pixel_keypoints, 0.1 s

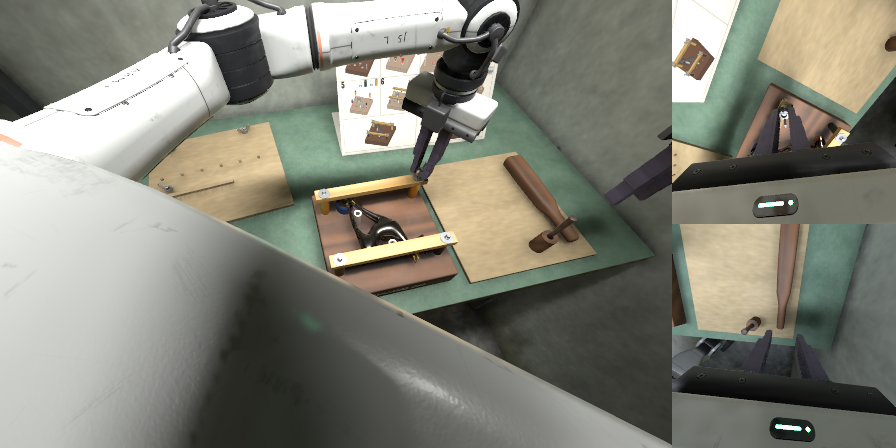R 524 -54 472, 0 52 86, 98 -15 9, 44. L 174 -112 537, 0 52 85, 75 57 -35, 16. Base. Head 28 59. Camera 540, 0 -51 -86

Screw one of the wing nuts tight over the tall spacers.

R864374500 L603344511588422515580414504 B500500500
